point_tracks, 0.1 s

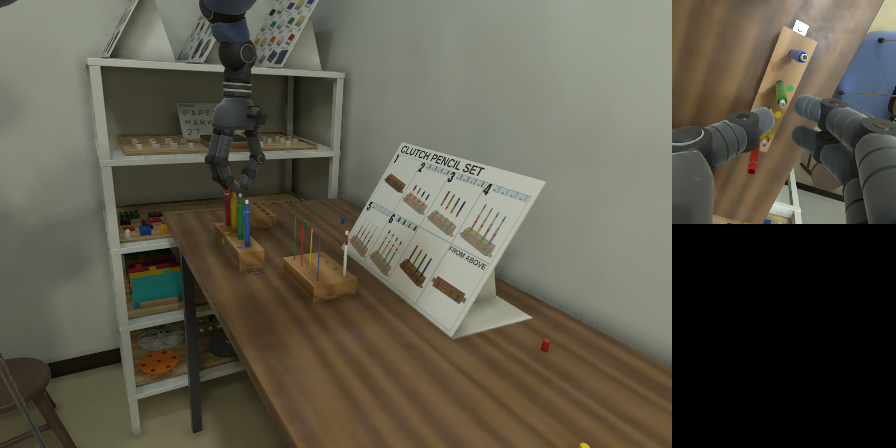R -218 -96 976, -6 96 26, -65 16 -74, 16, tips 0 -20 177, 15 18 178, -15 18 178. Base. Camera 412, 5 -95 -32
0: (236.4, 124.1, 0.944)
1: (242.7, 178.9, 0.989)
2: (229.6, 180.3, 0.963)
3: (0.000, -0.020, 0.177)
4: (0.015, 0.018, 0.178)
5: (-0.015, 0.018, 0.178)
base: (0.000, 0.000, 0.000)

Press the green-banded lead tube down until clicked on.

0: (236.3, 125.2, 0.945)
1: (242.6, 179.9, 0.989)
2: (229.4, 181.3, 0.963)
5: (-0.015, 0.019, 0.178)
